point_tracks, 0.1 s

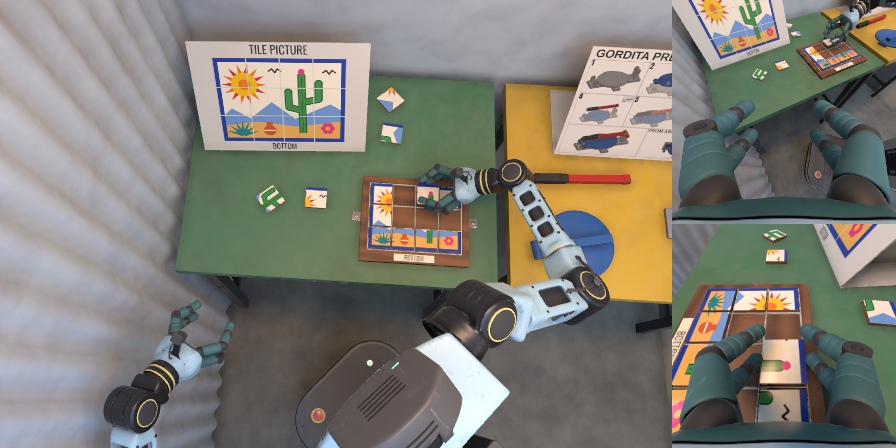R 226 -81 1397, -83 11 55, 6 -96 29, 35, tips 19 -27 131, 19 25 130, -19 33 131, -19 -33 131. L -244 192 1093, 42 -51 75, 86 49 -14, 61, tips 19 39 131, 19 -38 131, -19 -39 131, -19 39 131. Base. Camera 1368, 0 -29 -96
0: (472.4, 182.8, 1.331)
1: (425.8, 200.8, 1.389)
2: (426.1, 179.8, 1.405)
3: (0.019, -0.027, 0.131)
4: (0.019, 0.025, 0.130)
5: (-0.019, 0.033, 0.131)
6: (-0.019, -0.033, 0.131)
10: (170.2, 365.1, 1.002)
11: (226.8, 332.7, 1.087)
12: (192.4, 311.1, 1.099)
13: (0.019, 0.039, 0.131)
14: (0.019, -0.038, 0.131)
15: (-0.019, -0.039, 0.131)
16: (-0.019, 0.039, 0.131)
base: (0.000, 0.000, 0.000)

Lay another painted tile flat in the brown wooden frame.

0: (472.8, 182.9, 1.334)
1: (426.4, 200.9, 1.392)
2: (426.6, 180.0, 1.408)
4: (0.019, 0.024, 0.130)
5: (-0.019, 0.025, 0.130)
6: (-0.019, -0.025, 0.130)
10: (170.2, 365.3, 1.002)
11: (227.0, 332.9, 1.087)
12: (192.3, 311.3, 1.098)
13: (0.019, 0.039, 0.132)
15: (-0.019, -0.040, 0.131)
